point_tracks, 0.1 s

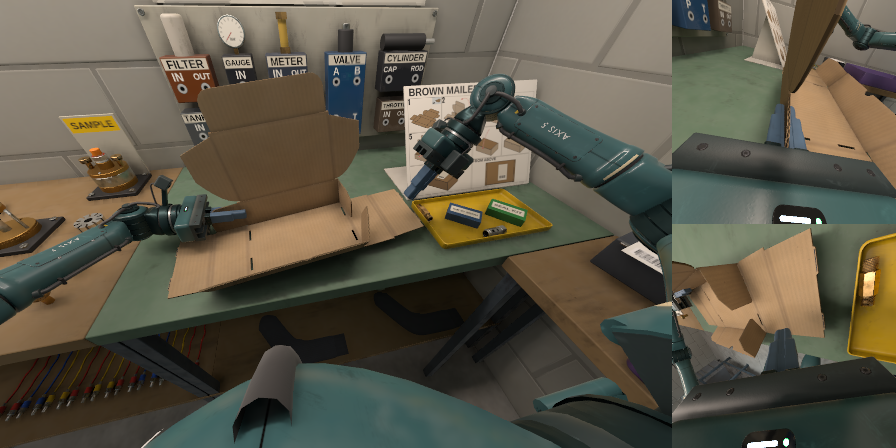R 164 -69 490, -51 71 48, 82 24 52, 0. L -224 -27 528, 96 -12 26, 27 65 -70, 2. Base. Head -13 42. Camera 395, 0 -74 -67
0: (452.2, 143.0, 0.432)
1: (407.3, 190.0, 0.484)
2: (413.2, 192.9, 0.495)
10: (182.0, 217.4, 0.497)
11: (239.7, 214.7, 0.520)
12: (240.0, 208.8, 0.536)
base: (0.000, 0.000, 0.000)
head: (-0.219, 0.740)

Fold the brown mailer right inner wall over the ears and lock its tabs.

0: (481.6, 154.1, 0.442)
1: (433.8, 198.8, 0.489)
2: (438.8, 201.7, 0.500)
10: (180.7, 217.8, 0.496)
11: (238.2, 213.2, 0.517)
12: (238.4, 207.8, 0.531)
